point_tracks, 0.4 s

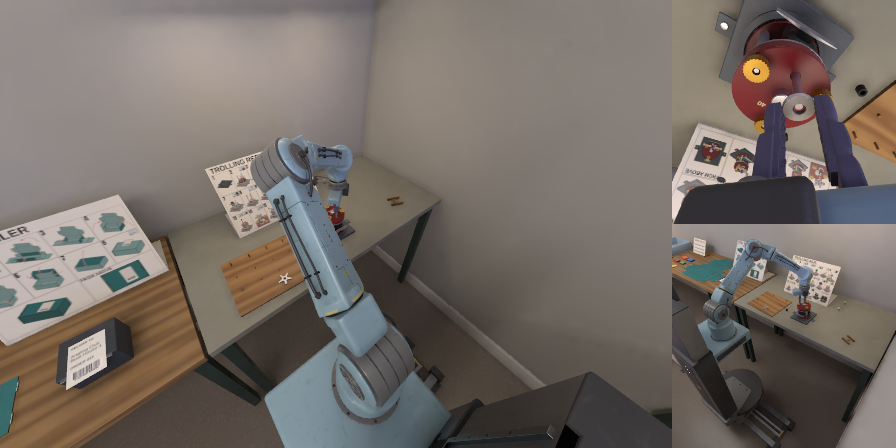R 4 -75 876, 0 72 70, -17 69 -71, 21. Base. Camera 1512, 0 -71 -70
0: (336.2, 177.5, 0.792)
1: (336.9, 200.6, 0.891)
2: (335.1, 207.2, 0.861)
base: (0.000, 0.000, 0.000)

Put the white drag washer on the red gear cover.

0: (336.3, 178.2, 0.794)
1: (336.7, 201.8, 0.890)
2: (335.3, 207.2, 0.866)
